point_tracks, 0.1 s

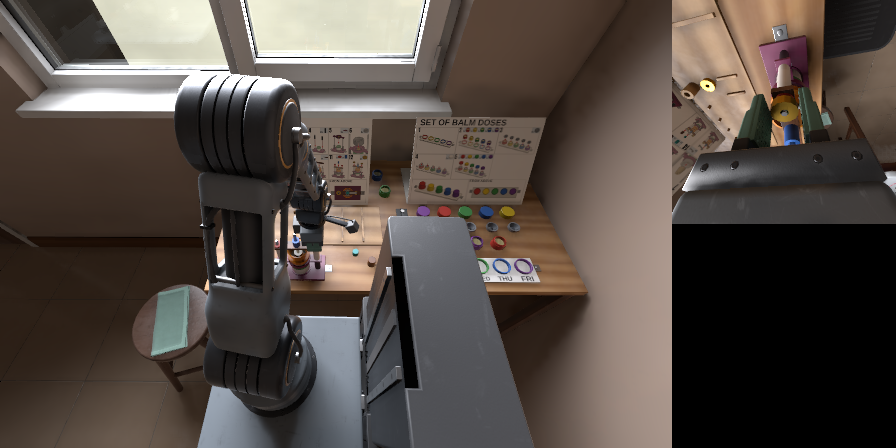R -57 46 772, 0 58 81, -1 81 -58, 33. Base. Head -89 54. Camera 1547, 0 -58 -81
0: (310.7, 212.7, 0.674)
1: (314.4, 231.9, 0.787)
2: (313.4, 248.4, 0.756)
base: (0.000, 0.000, 0.000)
head: (-1.550, 0.948)

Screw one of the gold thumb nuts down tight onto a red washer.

0: (310.7, 212.8, 0.674)
1: (311.2, 234.6, 0.782)
2: (316.7, 245.6, 0.761)
